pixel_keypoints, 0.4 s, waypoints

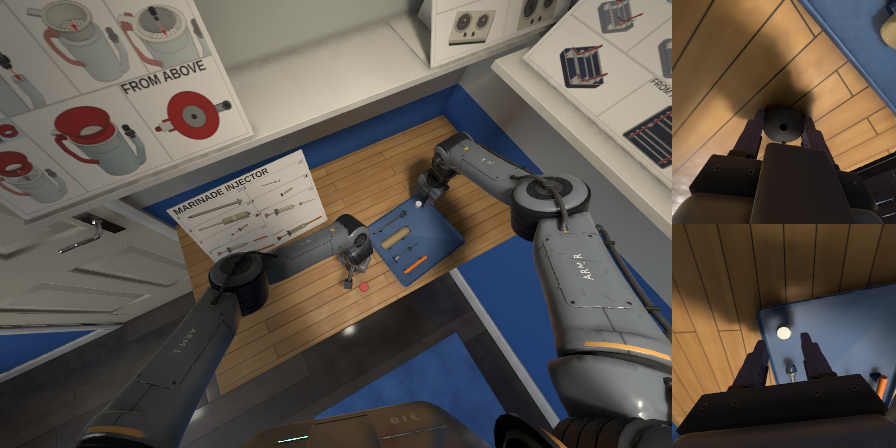R 326 -99 901, 0 36 93, 57 77 -30, 46. L 60 148 864, 0 36 93, 90 41 -16, 53. Base. Head -9 69. Camera 874, 0 -36 -93

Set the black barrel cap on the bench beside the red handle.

R598434500 L518548501527568499504551502 B500500500 E500500
